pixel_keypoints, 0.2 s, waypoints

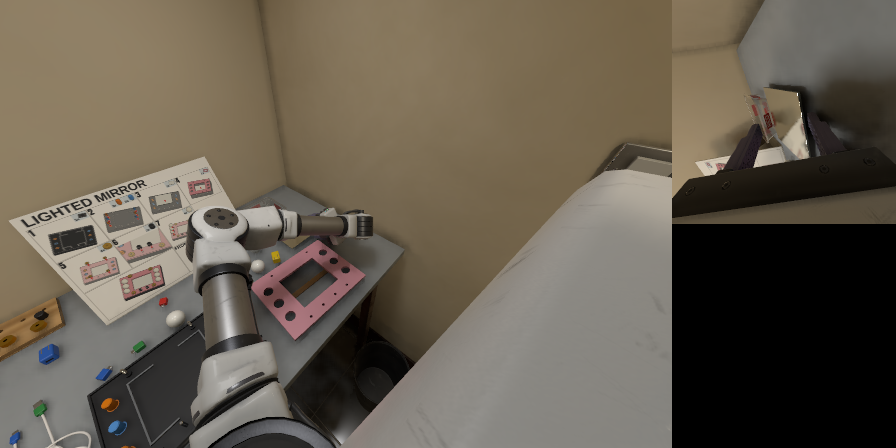R -78 9 803, -66 1 75, 38 87 32, 64. Base. Head -38 40. Camera 574, 0 -76 -65

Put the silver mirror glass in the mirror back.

R499503504472488503482519503 B500500500
